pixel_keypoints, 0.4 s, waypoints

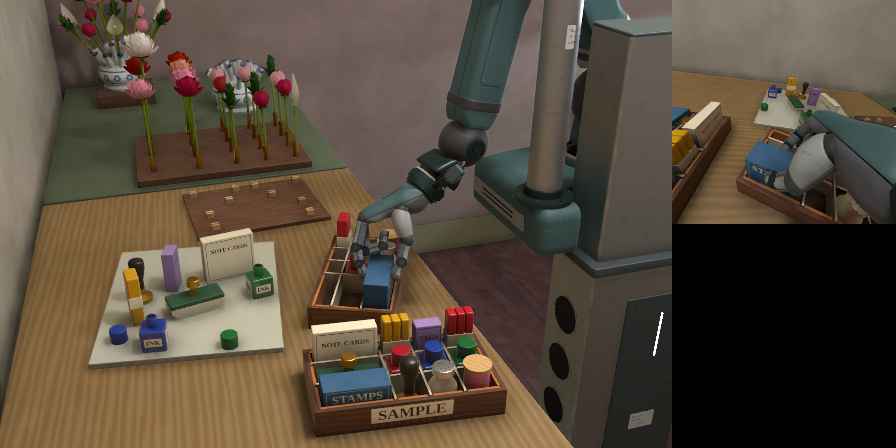R 65 71 1126, -8 99 -8, -98 -7 16, 19, tips 15 22 124, 15 69 125, 7 44 63. Base. Camera 637, -2 -90 -44

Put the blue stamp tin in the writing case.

R547461505549577507534575505t501510498i501489498m500500500 B500500500
